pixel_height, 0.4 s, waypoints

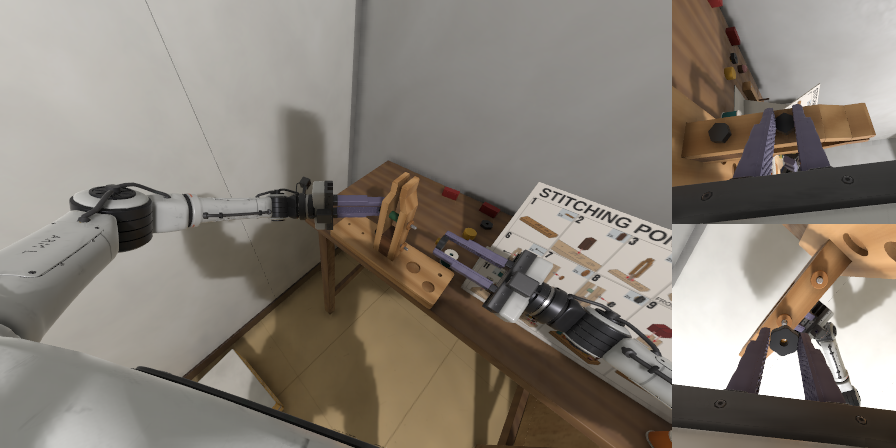R 237 395 306, -72 0 69, -60 50 -62, 35. L 110 396 431, 100 1 1, 1 -100 -1, 22. Base. Head 15 47. Camera 560, 0 73 68, 100 0 0

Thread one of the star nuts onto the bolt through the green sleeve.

R429236165500500500490 L378205164500500500478 B500500500 E500500
